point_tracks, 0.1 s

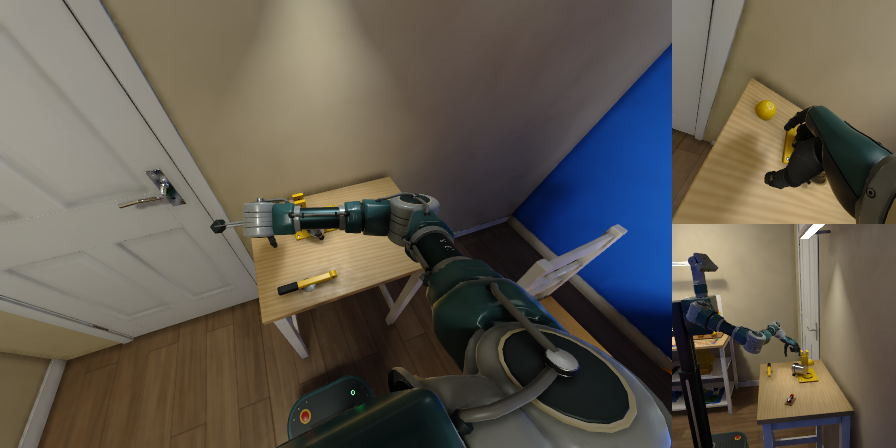R -191 24 697, 1 59 81, -17 -80 58, 51, tips 15 2 125, 15 92 126, 7 44 74, -10 40 66, -21 39 59. Camera 651, 0 -62 -78
0: (263.0, 205.6, 0.600)
1: (273.7, 240.2, 0.676)
2: (273.5, 221.5, 0.718)
3: (0.015, 0.002, 0.125)
4: (0.015, 0.092, 0.126)
5: (0.007, 0.044, 0.074)
6: (-0.010, 0.040, 0.066)
7: (-0.021, 0.039, 0.059)

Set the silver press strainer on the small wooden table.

0: (261.0, 207.8, 0.595)
1: (277.6, 240.9, 0.674)
2: (274.5, 222.5, 0.714)
3: (0.016, 0.002, 0.125)
